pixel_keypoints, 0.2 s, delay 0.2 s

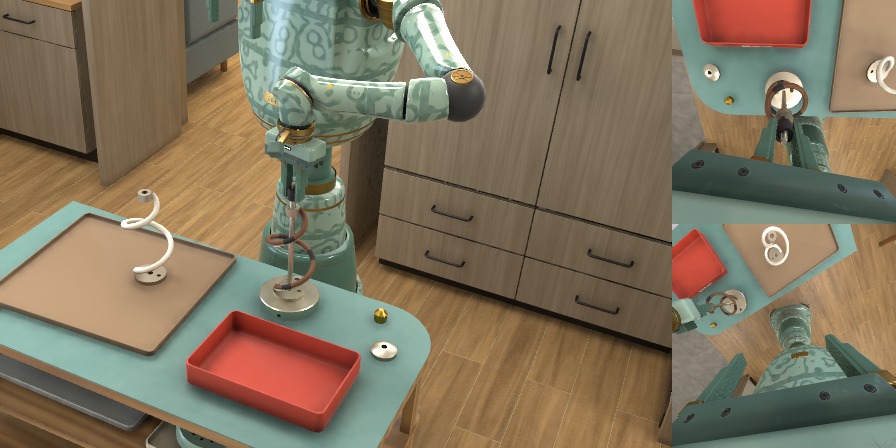R -202 -398 1685, -6 84 54, -75 -40 53, 110. L -82 -61 1636, -6 84 54, -80 -37 47, 20. Base. Camera 1108, 6 -84 -54

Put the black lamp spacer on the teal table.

R398125500 L463324477454406477467415479 B500500500
